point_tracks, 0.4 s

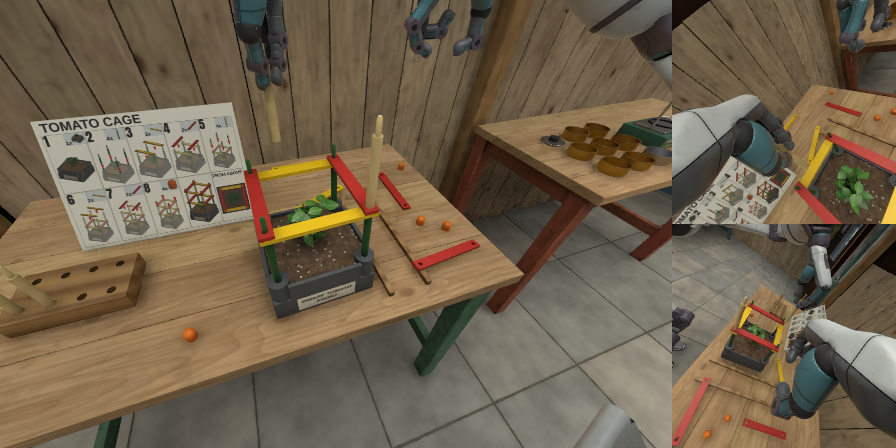R 182 -292 457, 0 73 68, -98 15 -16, 24, tips 24 28 133, 25 89 135, 9 55 92. L -107 -229 398, 0 73 68, -16 67 -72, 3, tips 21 -45 153, 35 -66 155, 9 -71 154. Base. Head -32 43. Camera 494, 0 -73 -68
0: (461.9, -42.5, 0.375)
1: (450.5, 54.8, 0.461)
2: (427.6, 56.0, 0.454)
3: (0.024, 0.028, 0.133)
4: (0.025, 0.089, 0.135)
5: (0.009, 0.055, 0.092)
10: (246.5, -39.8, 0.316)
11: (261.8, 74.0, 0.390)
12: (267.3, 70.0, 0.407)
13: (0.021, -0.045, 0.153)
14: (0.035, -0.066, 0.155)
15: (0.009, -0.071, 0.154)
base: (0.000, 0.000, 0.000)
head: (-0.563, 0.754)

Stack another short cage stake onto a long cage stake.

0: (462.1, -42.2, 0.375)
1: (450.6, 55.1, 0.461)
2: (427.8, 56.2, 0.454)
3: (0.024, 0.027, 0.133)
10: (321.3, -43.3, 0.340)
11: (322.7, 64.2, 0.417)
12: (325.1, 61.0, 0.431)
13: (0.024, -0.055, 0.150)
14: (0.032, -0.062, 0.153)
15: (0.008, -0.066, 0.152)
head: (-0.561, 0.753)
